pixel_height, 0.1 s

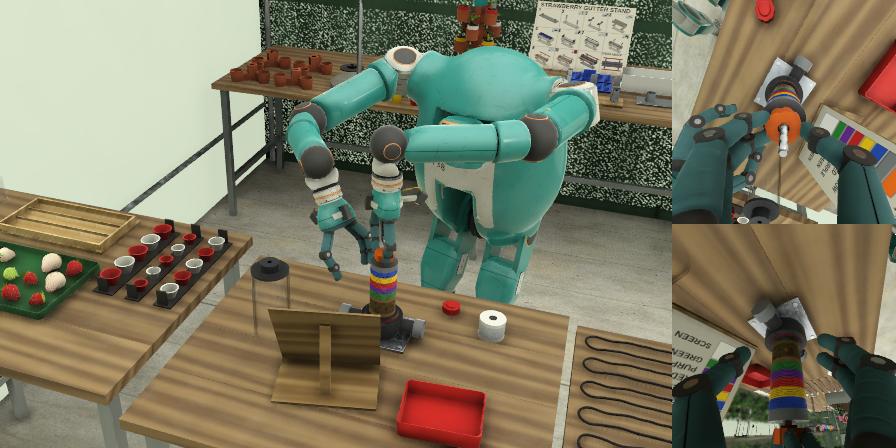R 39 845 1336, 33 88 -34, 71 0 70, 74, tips 0 -46 146, 12 45 147, -12 45 147. L 101 771 1273, 0 100 0, 15 0 -99, 28, tips 0 24 145, 12 -23 146, -12 -20 146. Base. Camera 975, 0 49 87, 100 -1 0

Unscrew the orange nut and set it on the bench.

R351264130500500500501t500500500i500500500m500500500 L384250205500441500485t500478492i500517494m500513496 B500500500
